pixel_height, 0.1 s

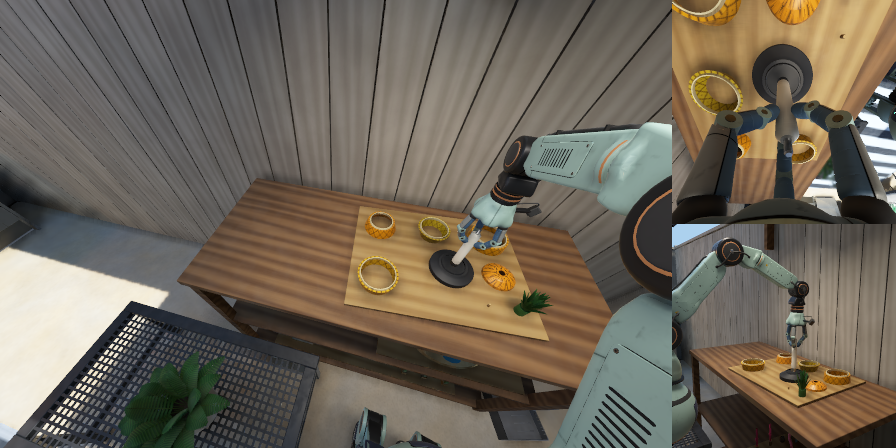R 379 497 373, -2 100 -3, -56 -4 -83, 17, tips 0 -14 146, 15 9 146, -16 9 146. Base. Camera 672, 0 76 65, 100 0 0

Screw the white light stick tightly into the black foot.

R472238174500528500485t500517491i473487482m527487482 B500500500
